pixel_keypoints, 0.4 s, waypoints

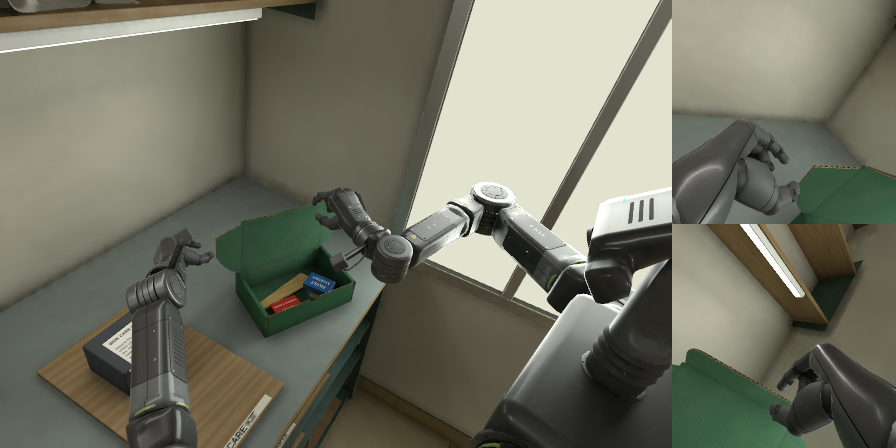R -39 -32 895, -58 0 82, -17 -98 -12, 8, tips 15 31 124, 16 62 126, 7 44 65, -10 42 58, -22 41 52. L -288 57 871, 41 1 91, 80 47 -37, 14, tips 15 -27 124, 16 -67 125, 7 -44 75, -10 -40 66, -21 -39 60. Base. Camera 1621, 14 -80 -58

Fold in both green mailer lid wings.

R555444587514478548512457559t500495500i498505499m500499508r500498508l500499506 L322542501371542502363533500i500500500m500500500r500500500l500500500 B500500500
